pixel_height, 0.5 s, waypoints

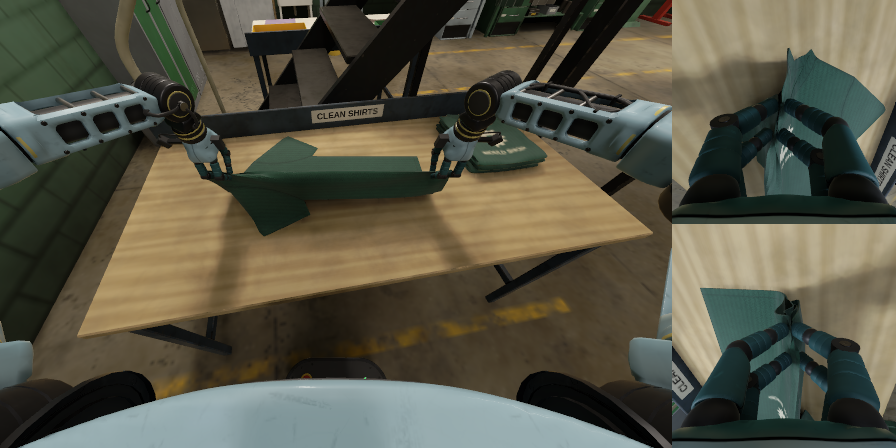R 283 413 478, -1 97 23, 1 23 -97, 0, tips 18 -2 131, 19 15 131, -19 20 129, -19 3 128. L -309 414 472, 0 97 23, -2 -23 97, 3, tips 19 6 130, 19 -13 131, -19 -20 129, -19 -2 129. Base. Head 0 54. Camera 572, 0 81 58, 100 0 0

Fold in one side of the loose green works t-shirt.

R442143209511500500499t500526482i500460473m500467482r500528475 L218145209511501501497t500475484i500539474m500533482r500471475 B500500500 E499500
